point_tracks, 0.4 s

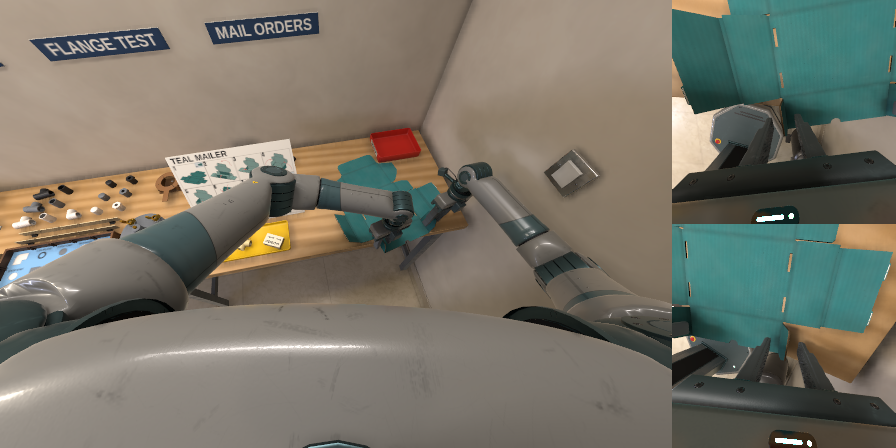R 381 -16 890, -12 50 86, 90 -31 31, 50. L 175 70 846, 0 46 89, 91 -38 19, 40. Base. Head 1 63. Camera 832, 0 -45 -89
0: (447.6, 201.4, 0.787)
1: (424.0, 221.7, 0.879)
2: (437.5, 216.3, 0.901)
10: (388.0, 227.7, 0.740)
11: (388.1, 238.6, 0.852)
12: (374.5, 244.8, 0.841)
base: (0.000, 0.000, 0.000)
head: (0.019, 1.095)

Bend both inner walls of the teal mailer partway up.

0: (444.7, 202.4, 0.784)
1: (422.7, 222.4, 0.880)
2: (436.7, 216.4, 0.898)
10: (388.0, 227.3, 0.740)
11: (388.2, 238.2, 0.852)
12: (374.5, 244.4, 0.841)
